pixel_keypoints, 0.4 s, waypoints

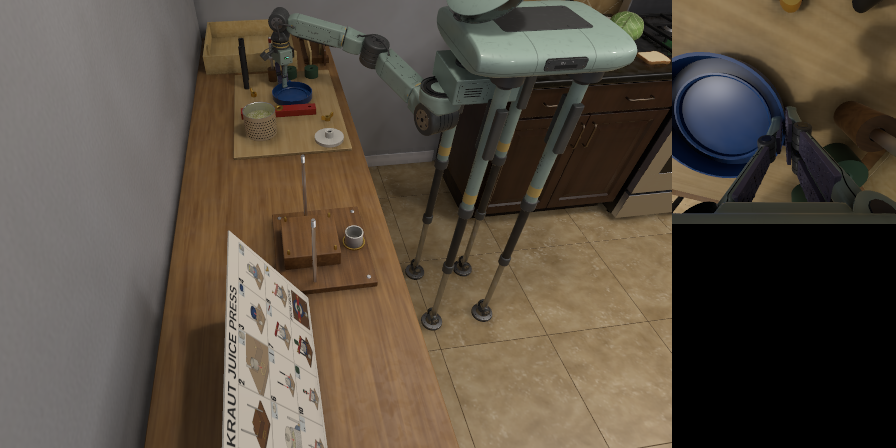R -209 -565 1774, -2 70 72, -51 -62 59, 3. Base. Camera 907, 1 -70 -71

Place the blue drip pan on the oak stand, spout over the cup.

R444234488447279490446277486 B500500500
